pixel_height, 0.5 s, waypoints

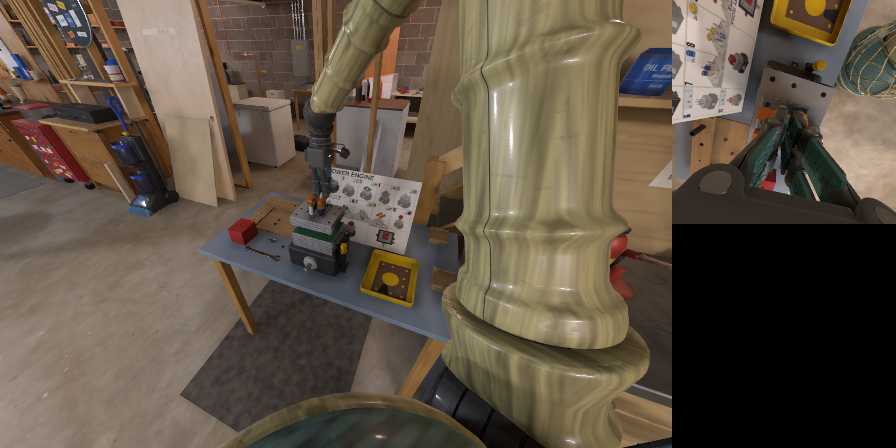R -46 367 655, -1 100 -2, -38 -2 -93, 5. Base. Head -32 38. Camera 682, 0 62 79, 100 0 0

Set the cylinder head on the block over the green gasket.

R321190307500500501495 B500500500 E501500
